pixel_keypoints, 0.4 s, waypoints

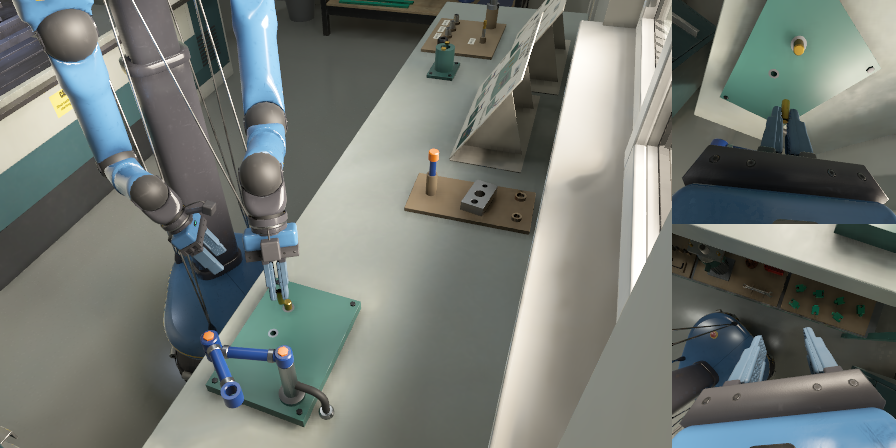R -276 80 1239, 51 65 56, 8 61 -79, 54. L -106 124 990, 10 94 32, 99 -12 4, 11. Base. Camera 886, -6 -74 -67

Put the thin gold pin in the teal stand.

R347500500 L423539519437626516426628517 B500500500
